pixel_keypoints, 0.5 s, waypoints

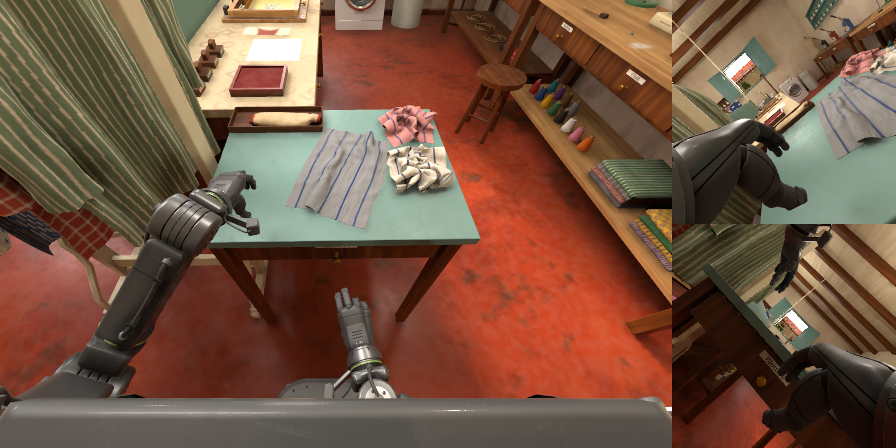R 20 187 595, -7 -13 99, -23 -96 -14, 44, tips 13 11 104, 20 68 105, 5 68 106, -8 34 56, -18 34 49. L -186 -51 559, 5 23 97, 0 97 -23, 50, tips 13 -8 105, 20 -70 105, 5 -71 106, -8 -34 55, -18 -33 50. Base. Head 0 54. Camera 1339, 0 -58 -81

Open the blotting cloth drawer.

R514651684508594629499577591t500501500i500500500m500500500r500500500l500500500 L386428500411488499413438502t500500500i500501500m500501500r499500500l501501500 B500500500 E501500
